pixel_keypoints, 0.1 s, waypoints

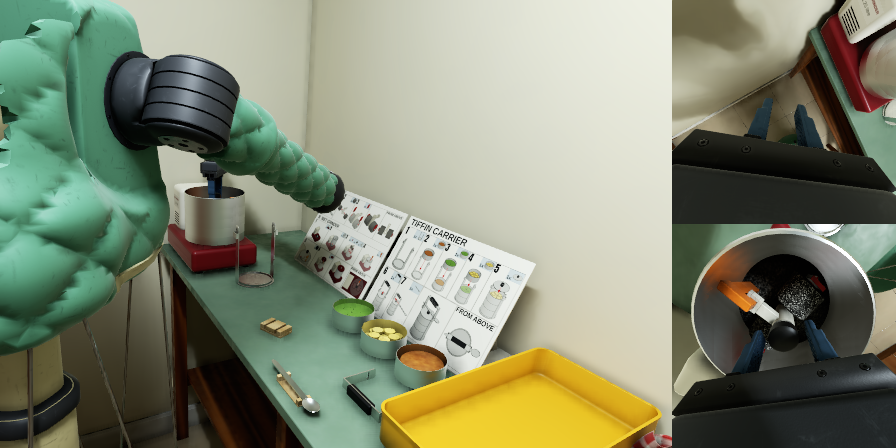R -403 -92 1600, -6 96 27, -8 27 -96, 56. L -750 -143 1458, 1 77 63, 98 11 -15, 32. Base. Camera 1442, 7 -96 -27

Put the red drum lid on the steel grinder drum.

R379400499383450499376457499 L241377501263430500247427500 B500500500
